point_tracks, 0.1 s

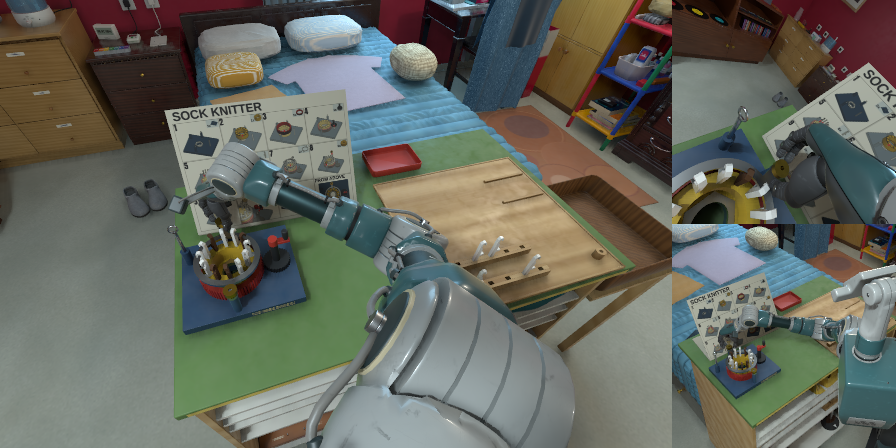R -258 -8 743, -2 67 74, -71 -53 46, 30, tips 15 24 125, 24 69 125, 6 69 125, -10 40 65, -21 40 57. Base. Head -60 48. Camera 647, 0 -67 -74
0: (205.1, 178.4, 0.653)
1: (226.2, 225.6, 0.731)
2: (213.9, 213.7, 0.754)
3: (0.015, 0.024, 0.125)
4: (0.024, 0.069, 0.125)
5: (0.006, 0.069, 0.125)
6: (-0.010, 0.040, 0.065)
7: (-0.021, 0.040, 0.057)
base: (0.000, 0.000, 0.000)
head: (-1.047, 0.833)

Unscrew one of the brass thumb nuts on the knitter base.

0: (205.2, 178.2, 0.654)
1: (226.4, 225.4, 0.732)
2: (214.3, 213.6, 0.755)
3: (0.016, 0.024, 0.124)
4: (0.024, 0.070, 0.125)
5: (0.006, 0.070, 0.125)
6: (-0.010, 0.040, 0.066)
7: (-0.022, 0.039, 0.059)
